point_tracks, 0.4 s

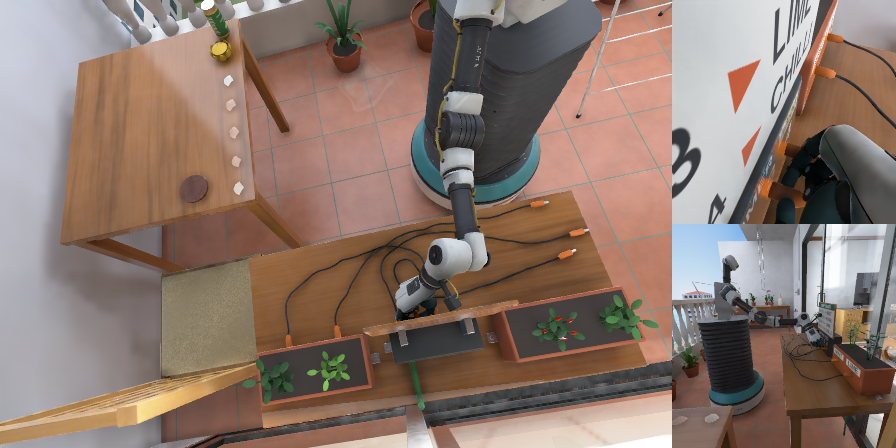R 208 243 928, 33 70 63, -95 25 21, 1, tips 15 36 105, 18 59 109, 7 45 62, -10 43 56, -22 41 50. Base. Camera 1020, -17 -32 -93
0: (407.9, 291.1, 0.853)
1: (421.6, 318.2, 0.926)
2: (413.2, 319.8, 0.931)
3: (0.015, 0.036, 0.105)
4: (0.018, 0.059, 0.109)
5: (0.007, 0.045, 0.062)
6: (-0.010, 0.043, 0.056)
7: (-0.022, 0.041, 0.050)
base: (0.000, 0.000, 0.000)

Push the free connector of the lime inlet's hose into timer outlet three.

0: (406.1, 289.2, 0.855)
1: (421.2, 316.4, 0.927)
2: (411.5, 318.5, 0.932)
3: (0.014, 0.032, 0.107)
4: (0.017, 0.062, 0.109)
7: (-0.021, 0.041, 0.051)
base: (0.001, 0.000, 0.003)
